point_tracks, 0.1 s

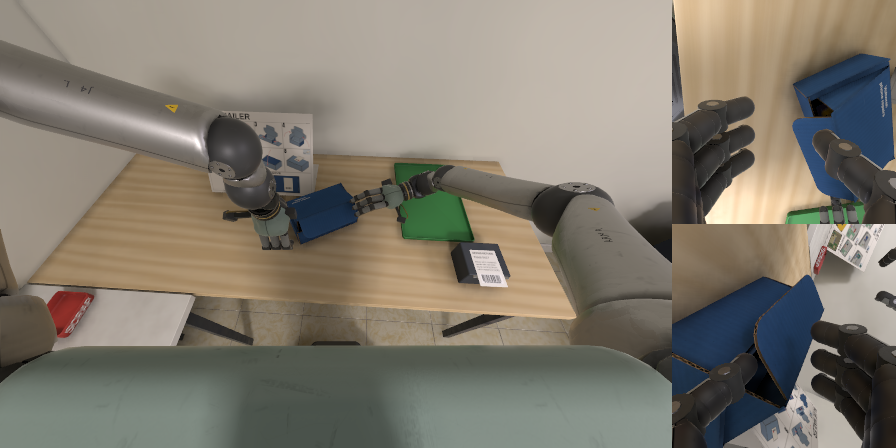R 72 -50 736, -93 34 12, -18 -14 -97, 40, tips 0 -30 145, 23 28 146, 0 28 146, -23 28 146. L -139 17 579, -1 34 94, 0 -94 34, 43, tips 0 31 145, 23 -30 146, 0 -30 146, -23 -30 147. Base. Head 0 56. Camera 698, 0 -56 -83
0: (392.2, 194.9, 0.721)
1: (357.7, 209.6, 0.765)
2: (356.2, 205.8, 0.706)
3: (0.000, -0.030, 0.145)
4: (0.023, 0.028, 0.146)
5: (0.000, 0.028, 0.146)
6: (-0.023, 0.028, 0.146)
10: (268.9, 211.6, 0.466)
11: (282.3, 218.0, 0.590)
12: (280.3, 241.4, 0.568)
13: (0.000, 0.031, 0.145)
14: (0.023, -0.030, 0.146)
15: (0.000, -0.030, 0.146)
16: (-0.023, -0.030, 0.147)
base: (0.000, 0.000, 0.000)
head: (-0.002, 0.977)

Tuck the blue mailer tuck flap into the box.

0: (388.2, 196.5, 0.717)
1: (353.8, 211.2, 0.761)
2: (351.9, 207.5, 0.702)
6: (-0.023, 0.029, 0.146)
10: (268.9, 211.6, 0.466)
11: (282.3, 218.0, 0.590)
12: (280.3, 241.3, 0.569)
14: (0.023, -0.030, 0.147)
